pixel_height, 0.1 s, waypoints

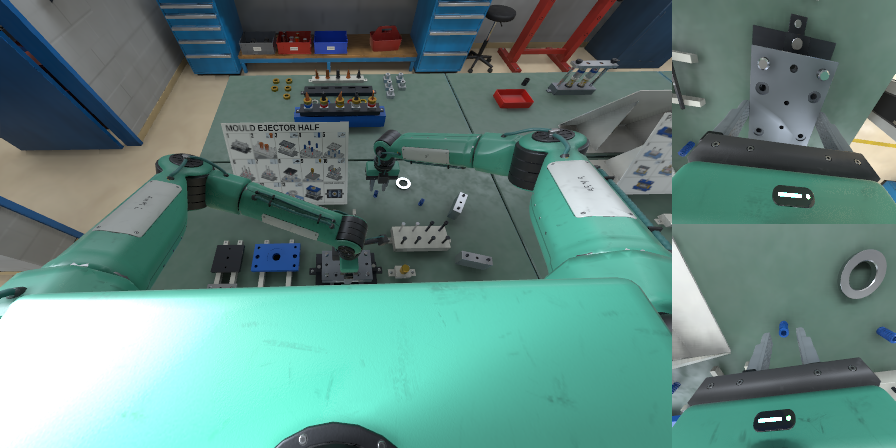R 161 694 543, 0 100 0, 100 0 2, 37. L 34 677 228, 0 100 -1, 2 -1 -100, 96. Base. Head -2 61. Camera 749, 0 88 48, 100 0 0

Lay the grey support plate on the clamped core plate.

R376189044499500501500 L346263072500500500490 B500500500
